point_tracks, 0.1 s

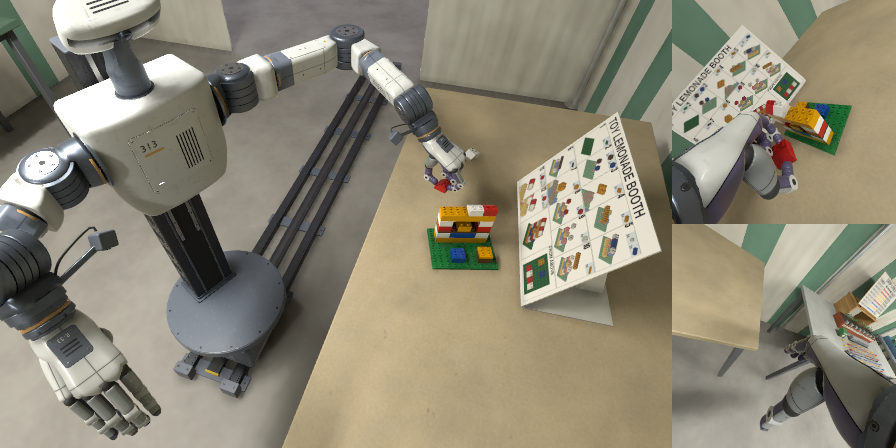R -291 222 567, 3 65 76, 71 52 -47, 96, tips 15 -12 123, 21 106 124, 4 106 125, -13 107 122, -28 104 102. L 270 -92 1018, 11 69 72, -76 -41 51, 16, tips 17 -25 107, 17 -67 108, 6 -45 63, -10 -43 56, -22 -42 51. Base. Camera 838, -3 -65 -76
0: (85.1, 344.8, 0.476)
1: (109.7, 353.0, 0.594)
2: (148.5, 410.9, 0.539)
3: (0.015, -0.012, 0.123)
4: (0.021, 0.106, 0.124)
5: (0.004, 0.106, 0.125)
6: (-0.013, 0.107, 0.122)
7: (-0.028, 0.104, 0.102)
10: (446.1, 147.4, 0.932)
11: (435.5, 183.9, 1.028)
12: (448.3, 189.1, 1.009)
13: (0.017, -0.025, 0.107)
14: (0.017, -0.067, 0.108)
15: (0.006, -0.045, 0.063)
16: (-0.010, -0.043, 0.056)
17: (-0.022, -0.042, 0.051)
base: (0.000, 0.000, 0.000)

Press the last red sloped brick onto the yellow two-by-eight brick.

0: (85.1, 344.9, 0.476)
1: (109.7, 353.1, 0.594)
2: (148.5, 411.0, 0.539)
10: (450.7, 148.4, 0.917)
11: (442.1, 186.4, 1.009)
12: (449.0, 190.4, 0.996)
13: (0.017, -0.035, 0.102)
14: (0.019, -0.056, 0.104)
15: (0.006, -0.046, 0.063)
17: (-0.021, -0.042, 0.051)
